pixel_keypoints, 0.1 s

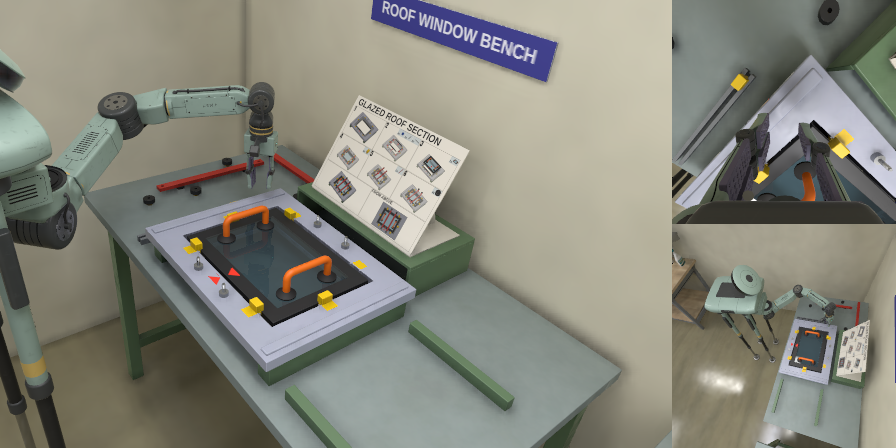R -214 -123 1657, -8 84 54, 99 14 -7, 37. Base. Camera 953, 8 -84 -53

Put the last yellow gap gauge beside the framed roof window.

R419375508409428510428434505 B500500500
